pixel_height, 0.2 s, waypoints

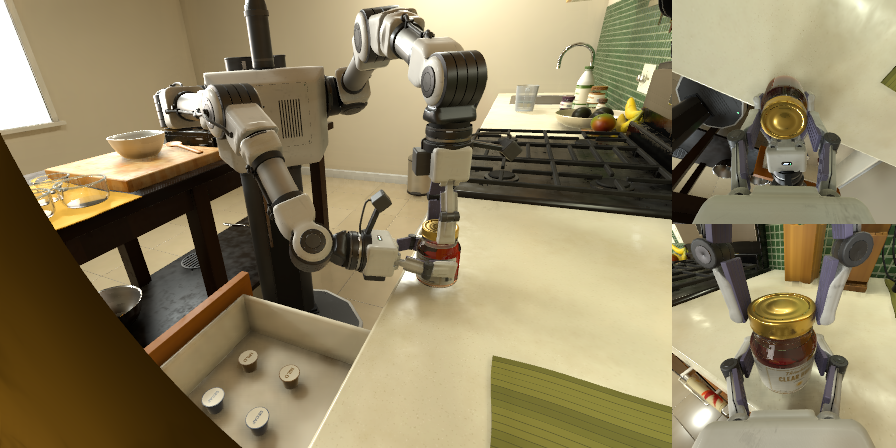R 159 309 503, 98 17 7, 7 -1 -100, 68. L 154 252 502, 0 100 1, -2 1 -100, 58. Camera 514, -2 43 90, 100 6 0

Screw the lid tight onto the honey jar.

R439256204501498500482 L440227258499516500482
